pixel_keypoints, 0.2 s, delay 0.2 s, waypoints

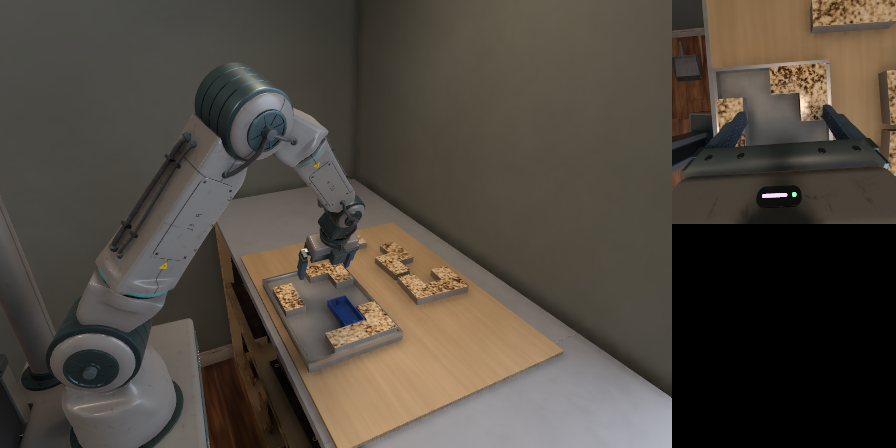R -28 106 988, -19 64 74, 89 -20 40, 110. Base. Camera 628, 0 -89 -45

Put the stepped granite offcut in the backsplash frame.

R536500556501554554546536549 B500500501
